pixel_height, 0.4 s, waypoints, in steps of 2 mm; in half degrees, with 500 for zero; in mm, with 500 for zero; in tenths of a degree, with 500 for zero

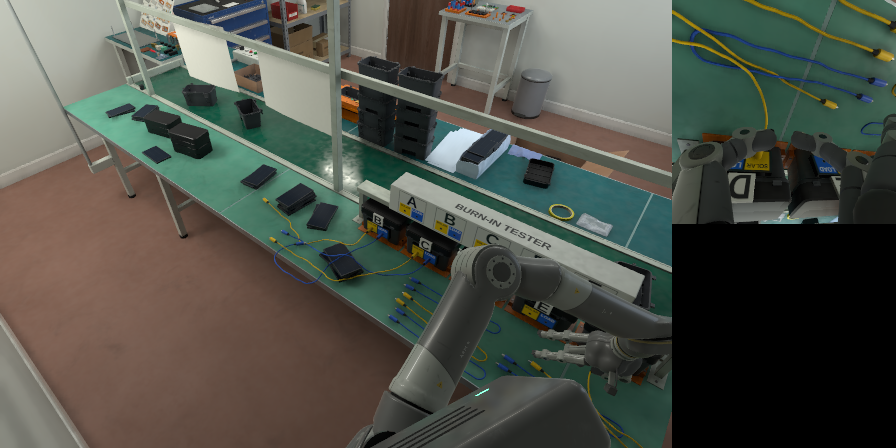R 630 1029 549, 0 97 26, -88 -12 46, 17, tips 0 -21 158, 30 125 157, 0 19 160, -30 124 157. Base. Camera 1868, -2 68 74, 100 3 0

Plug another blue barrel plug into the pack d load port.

R562356427499439496501t500501500i500499501m500500500r500500500 B500500500
